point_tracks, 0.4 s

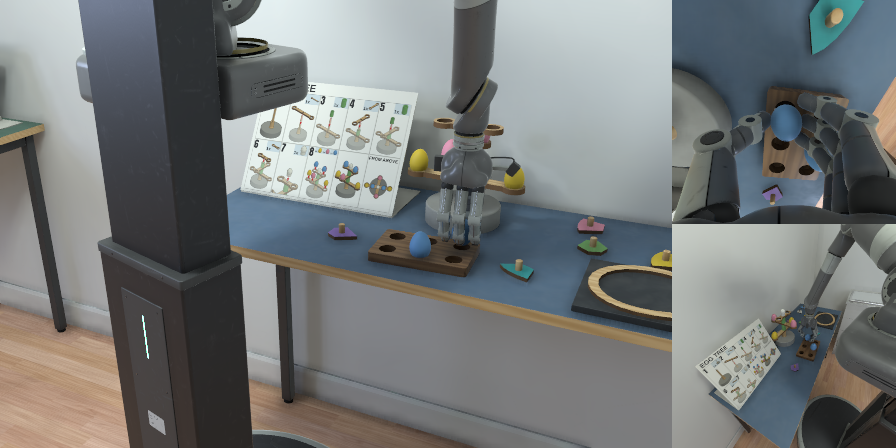R 261 9 1512, 1 92 40, -32 38 -87, 39, tips 0 -29 175, 30 26 177, 0 33 179, -30 27 177. Base. Camera 668, -1 -92 -39
0: (465.5, 172.3, 1.465)
1: (464.3, 222.1, 1.538)
2: (459.4, 233.0, 1.487)
3: (0.000, -0.029, 0.175)
4: (0.030, 0.026, 0.177)
5: (0.000, 0.033, 0.179)
6: (-0.030, 0.027, 0.177)
base: (0.000, 0.000, 0.000)

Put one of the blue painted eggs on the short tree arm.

0: (468.7, 128.2, 1.430)
1: (466.6, 182.6, 1.496)
2: (463.0, 189.8, 1.458)
3: (0.000, -0.024, 0.174)
4: (0.030, 0.026, 0.178)
5: (0.000, 0.025, 0.177)
